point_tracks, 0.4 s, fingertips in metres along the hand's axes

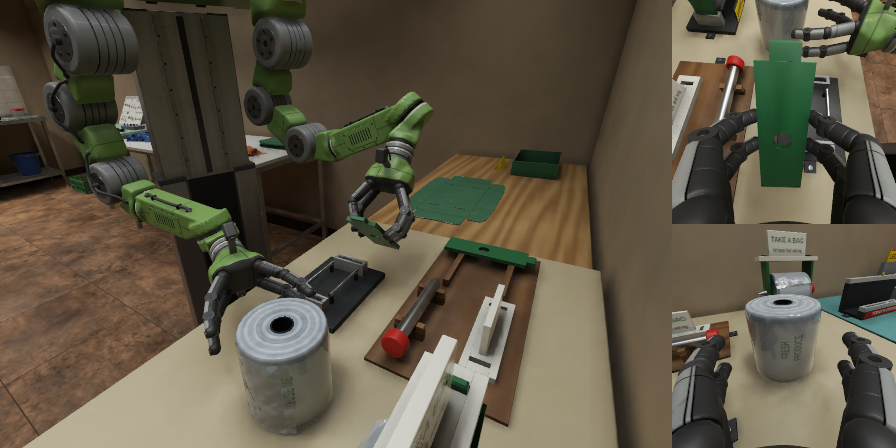R -107 136 486, 54 50 -68, -84 25 -48, 126, tips 18 -74 147, 18 74 147, -18 74 147, -18 -74 147. L 73 14 635, -31 93 -17, -86 -20 47, 49, tips 18 31 146, 18 -34 146, -18 -34 146, -18 31 146. Base. Camera 400, -4 -91 -41
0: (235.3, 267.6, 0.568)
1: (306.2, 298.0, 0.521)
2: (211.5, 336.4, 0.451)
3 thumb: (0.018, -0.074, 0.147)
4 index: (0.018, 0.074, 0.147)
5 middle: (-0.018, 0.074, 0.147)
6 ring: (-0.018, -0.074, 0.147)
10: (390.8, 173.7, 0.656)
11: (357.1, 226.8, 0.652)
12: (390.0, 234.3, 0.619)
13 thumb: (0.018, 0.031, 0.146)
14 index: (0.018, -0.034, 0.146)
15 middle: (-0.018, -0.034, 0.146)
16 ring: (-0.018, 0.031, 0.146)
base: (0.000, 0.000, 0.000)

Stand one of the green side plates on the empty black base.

0: (235.3, 267.6, 0.568)
1: (306.2, 297.9, 0.521)
2: (211.5, 336.3, 0.451)
10: (377.5, 178.3, 0.648)
11: (339.3, 224.2, 0.611)
12: (365.7, 230.6, 0.585)
13 thumb: (0.018, 0.001, 0.134)
14 index: (0.018, 0.010, 0.127)
15 middle: (-0.018, 0.009, 0.128)
16 ring: (-0.018, -0.011, 0.127)
